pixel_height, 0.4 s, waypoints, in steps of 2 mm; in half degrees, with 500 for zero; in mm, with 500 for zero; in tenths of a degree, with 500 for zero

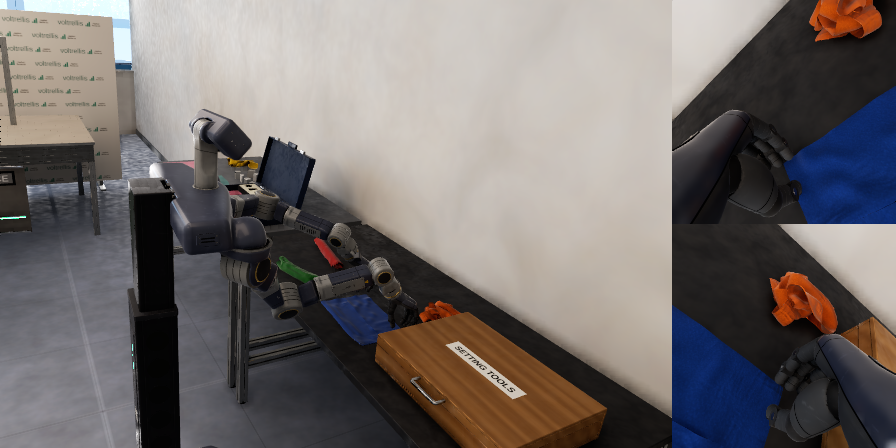R 278 909 1539, -3 100 -2, 88 4 47, 24, tips 15 27 124, 21 66 125, 4 66 125, -12 67 121, -28 69 109. L 171 908 1768, -3 100 -2, -92 -4 -40, 24, tips 15 -27 124, 21 -66 125, 4 -66 125, -13 -67 122, -28 -69 110. Base. Camera 1799, 3 35 94, 100 -8 0

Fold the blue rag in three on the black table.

R396329432502500496499t500500500i500500500m500501500l500500500 L362294432502499496500t500500500i500499500m500499500r500500500l500500500 B500500500
